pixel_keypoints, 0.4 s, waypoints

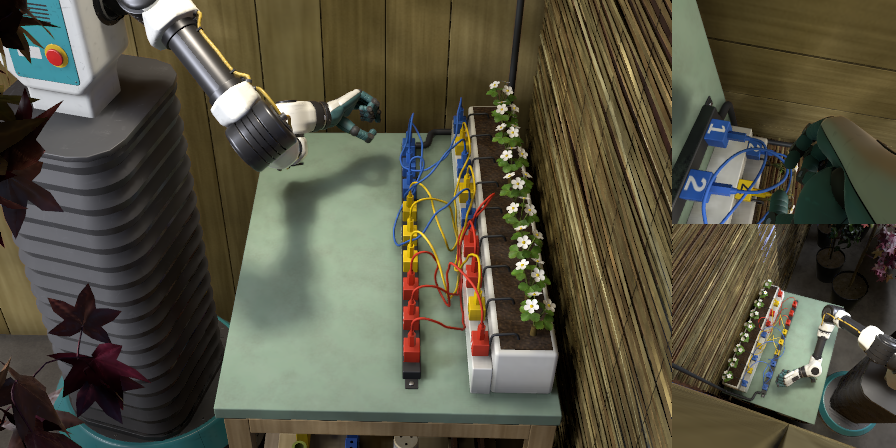R 97 -210 1941, 89 42 16, 26 -77 58, 13, tips 18 27 107, 18 67 108, 7 44 74, -10 41 66, -22 40 59. Base. Camera 1242, -4 -76 -65

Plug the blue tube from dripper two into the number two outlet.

R491314498539356499542344497t500500500i500500500m500500500r500500500l500499501 B501500500
